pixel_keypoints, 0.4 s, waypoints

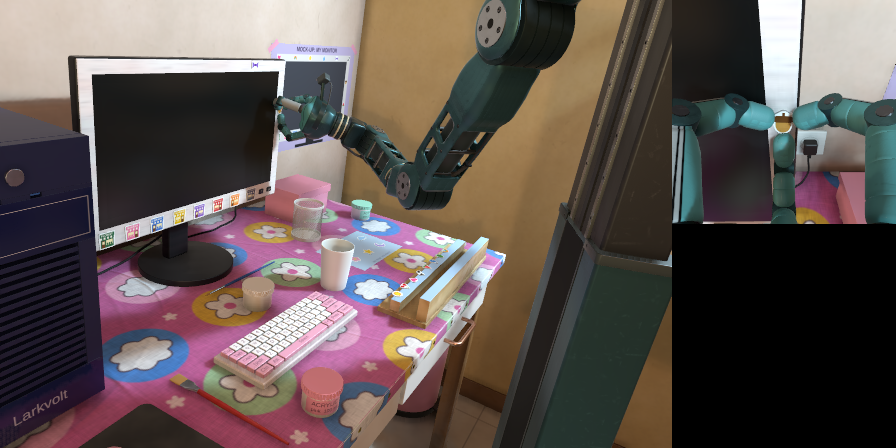R -139 -278 1236, -84 -30 45, 39 24 89, 18, tips 0 -18 136, 15 8 136, -15 9 136. Base. Camera 548, 11 -93 -36

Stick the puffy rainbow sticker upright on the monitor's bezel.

R484343497439322495449335500t500496500i502501500m497502500 B500500500
